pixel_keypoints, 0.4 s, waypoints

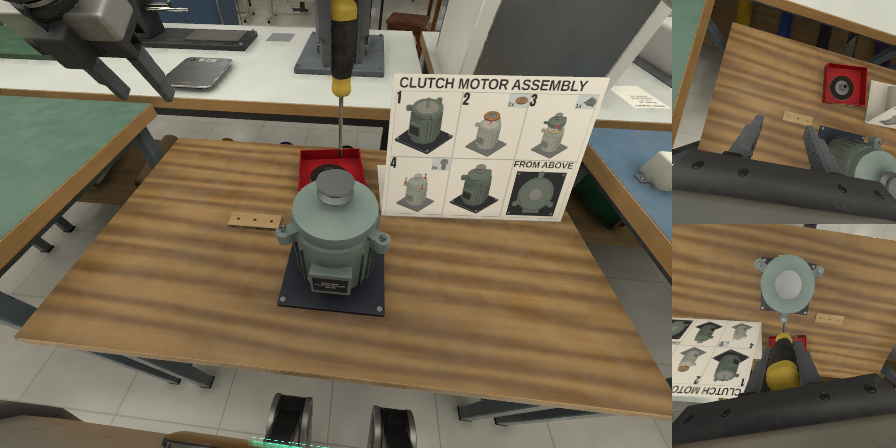R 7 -210 326, 0 63 77, -97 19 -15, 29. L -272 -189 376, 3 26 96, 100 6 -5, 56. Base. Head 6 51. Camera 490, 0 -63 -78

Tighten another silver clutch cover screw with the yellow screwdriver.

R509099553513264533498267545 B500500500
